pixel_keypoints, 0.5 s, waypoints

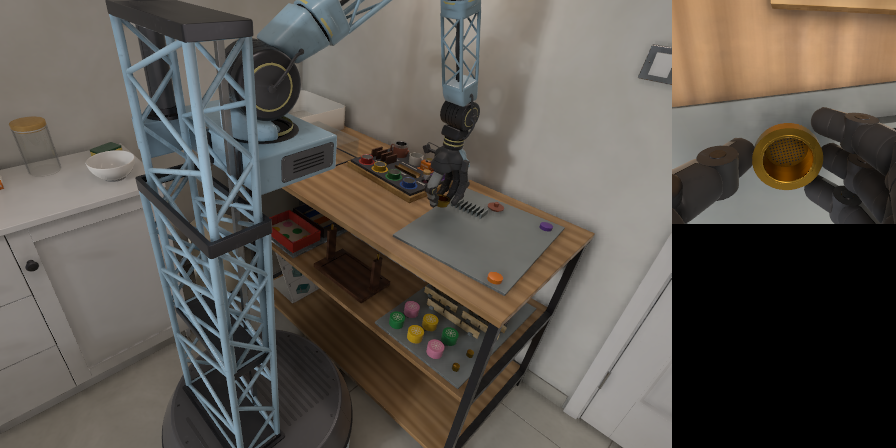R 339 -84 1325, -4 83 56, 80 -31 52, 48, tips 0 -34 175, 30 29 177, 0 37 179, -30 29 177. Base. Camera 1499, 5 -83 -55

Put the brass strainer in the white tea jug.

R603361563591414563602408556t500508499i500498500m500488498r500498500 B500500500
